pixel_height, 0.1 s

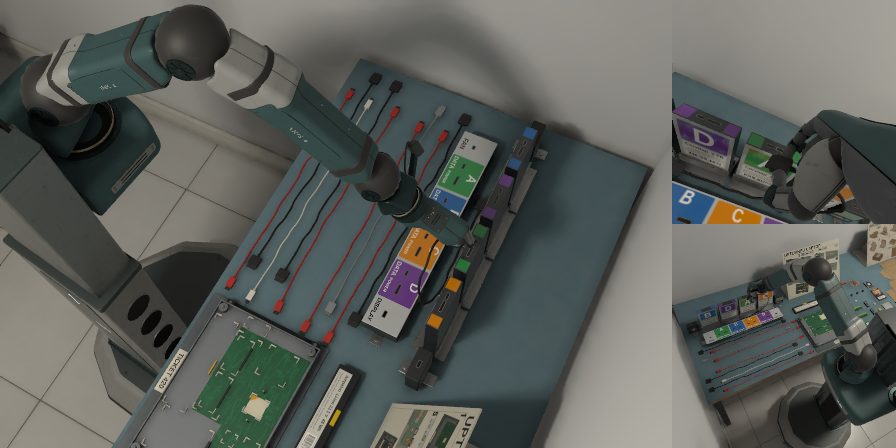R 112 1251 600, 13 96 26, 79 6 -61, 9, tips 17 30 107, 18 63 108, 7 45 63. Base. Camera 1431, -7 89 45, 100 7 0

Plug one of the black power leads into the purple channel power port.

R448231181500500500491t501510496i502488494m500500500 B441499529
